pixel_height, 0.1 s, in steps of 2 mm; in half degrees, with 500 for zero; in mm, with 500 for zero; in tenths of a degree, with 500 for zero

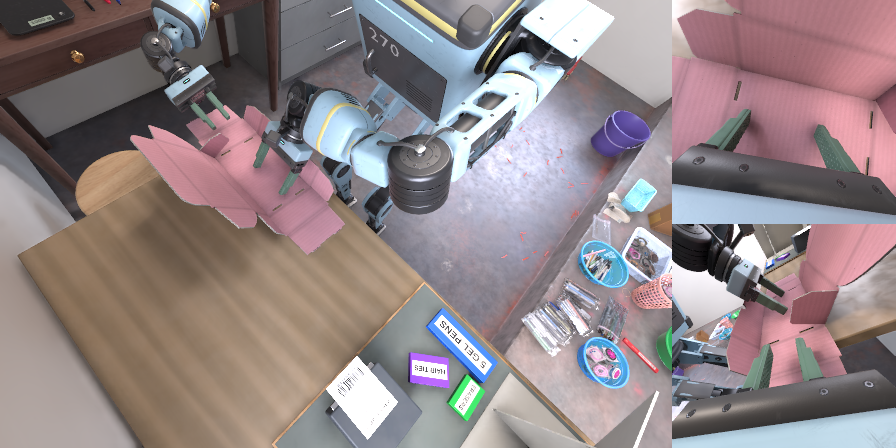R -204 645 594, 71 34 -62, -70 21 -68, 33. L -63 670 454, -37 86 -35, -69 0 72, 89. Base. Camera 1448, 13 89 44, 99 -15 0

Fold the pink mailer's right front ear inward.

R229108401495500504494 L270177385501501499501 B500500500
